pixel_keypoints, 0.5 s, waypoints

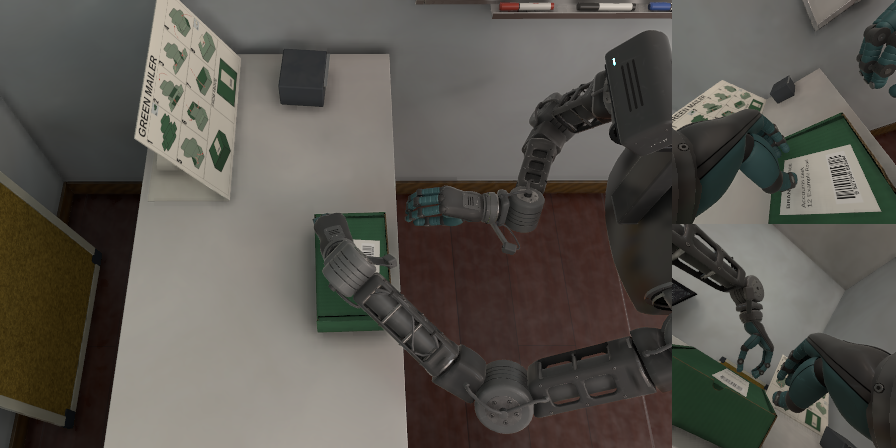R 165 -11 1382, -82 22 53, -58 -37 -73, 18, tips 15 30 124, 21 63 125, 4 63 125, -12 64 121. L 1 38 1385, -4 29 96, 28 92 -27, 32, tips 15 -23 124, 21 -70 125, 4 -70 125, -13 -71 122. Base. Camera 2147, 0 -44 -90

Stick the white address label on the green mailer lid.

R630470500581494499574486502t500500500i500500500m500500500r500500500 L491508514493551512486513513t500500500i500500500m500500500r500501500 B500500500
